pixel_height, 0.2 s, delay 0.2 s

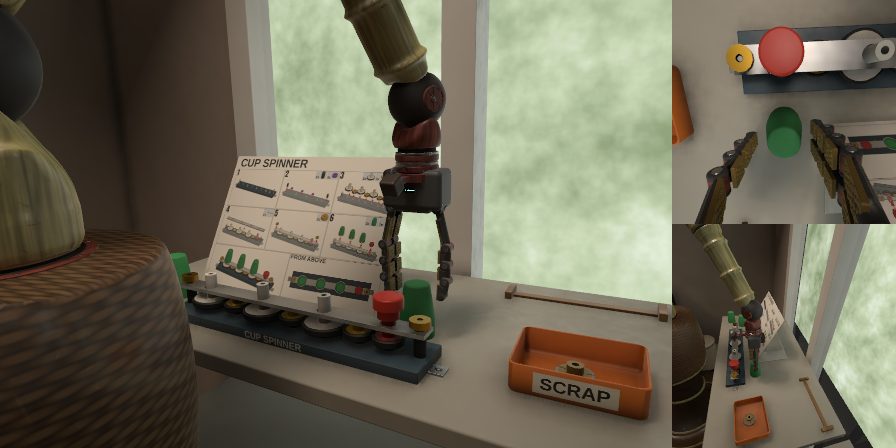R 116 254 718, 0 100 0, -85 0 53, 68. Camera 338, -1 21 98, 100 4 0

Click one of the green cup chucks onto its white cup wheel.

R416311037
